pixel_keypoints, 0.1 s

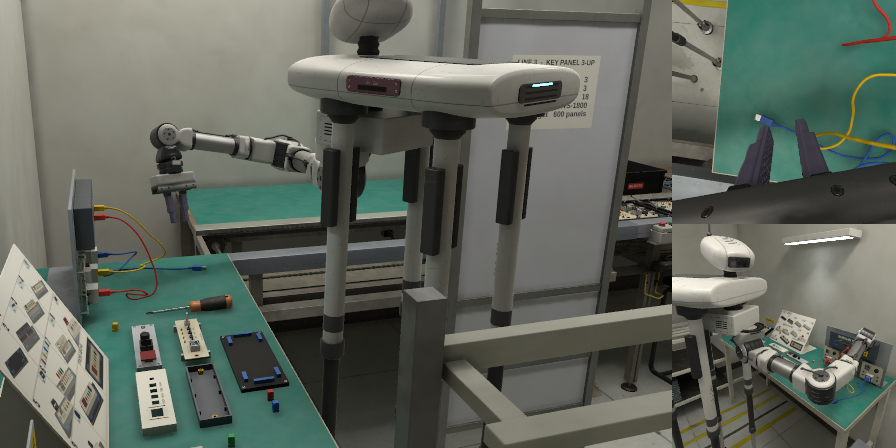R -425 -17 1840, 17 98 2, -79 15 -60, 25. Base. Camera 677, 3 -96 -28

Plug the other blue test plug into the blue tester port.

R337440503354502510343507506 B500500500
